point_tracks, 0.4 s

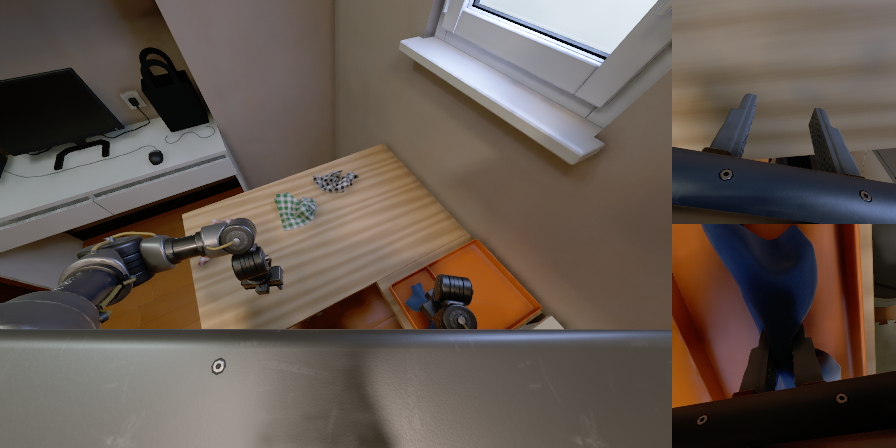R 316 295 733, 9 61 78, -89 41 -21, 15. L -215 209 744, 0 53 85, 99 -11 7, 50. Base. Head 0 58. Camera 824, 0 -53 -85
0: (441.7, 300.6, 0.639)
1: (435.7, 310.5, 0.737)
2: (427.2, 315.8, 0.729)
10: (259.8, 274.0, 0.642)
11: (280.7, 284.7, 0.746)
12: (259.4, 287.4, 0.741)
base: (0.000, 0.000, 0.000)
head: (0.000, 1.014)

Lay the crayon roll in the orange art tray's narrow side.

0: (436.3, 303.6, 0.643)
1: (430.5, 313.5, 0.740)
2: (423.3, 318.0, 0.734)
10: (259.8, 274.0, 0.641)
11: (280.7, 284.7, 0.746)
12: (259.4, 287.4, 0.741)
base: (0.000, 0.000, -0.001)
